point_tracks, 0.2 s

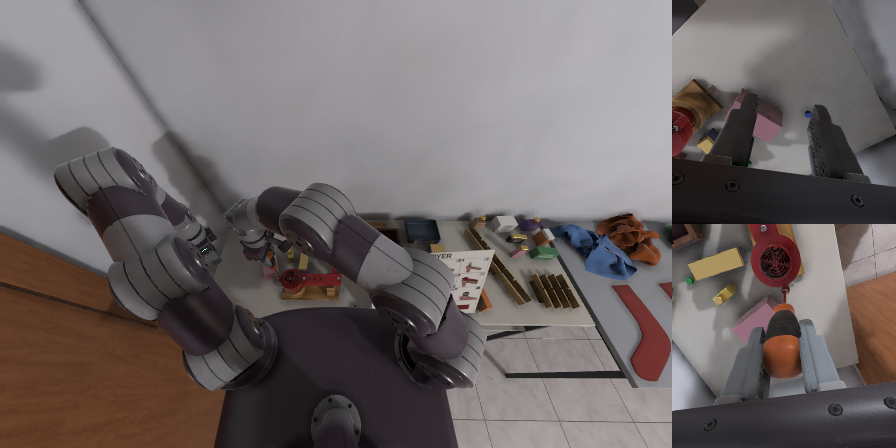R -212 105 716, 1 55 84, -16 82 -54, 29. L -421 108 784, 1 57 82, -68 -60 42, 46. Base. Head 0 56. Camera 1729, 0 -56 -83
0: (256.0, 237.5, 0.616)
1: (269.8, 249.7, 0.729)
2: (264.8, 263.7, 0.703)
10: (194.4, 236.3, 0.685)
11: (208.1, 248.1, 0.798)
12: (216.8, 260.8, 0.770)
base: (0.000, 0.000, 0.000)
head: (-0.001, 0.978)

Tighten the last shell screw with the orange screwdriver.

0: (256.1, 236.9, 0.617)
1: (266.2, 250.8, 0.727)
2: (268.3, 261.2, 0.707)
10: (194.4, 236.3, 0.685)
11: (208.1, 248.1, 0.798)
12: (216.8, 260.9, 0.770)
